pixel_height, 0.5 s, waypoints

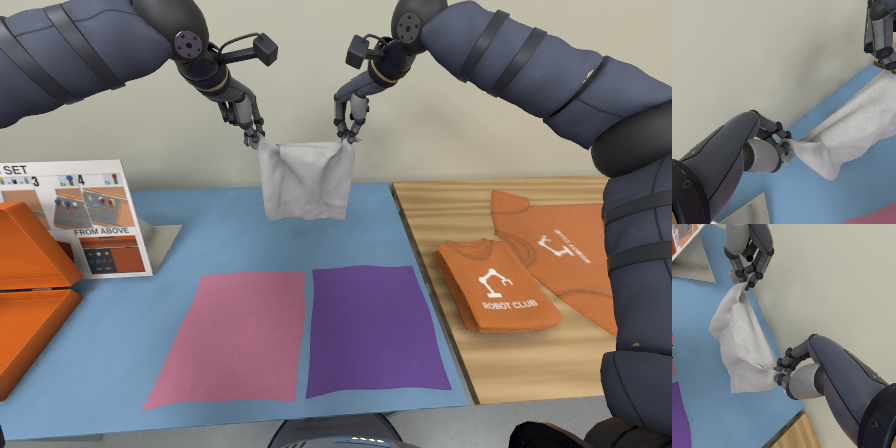R 31 221 480, 0 100 0, -68 0 73, 0, tips 17 45 122, 25 54 125, 7 56 124, -11 43 56, -22 42 51. L -179 221 462, 0 100 0, -1 0 -100, 0, tips 19 -56 118, 27 -61 127, 5 -41 118, -10 -43 56, -22 -41 51. Base. Head -3 46. Camera 534, 0 72 70, 100 0 0

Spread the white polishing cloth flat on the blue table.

R349137313t505537477i495480490m497481489r500500500l501500500 L252141313500500500501t502478483i492528488m500505497r499500499l500500500 B500500500
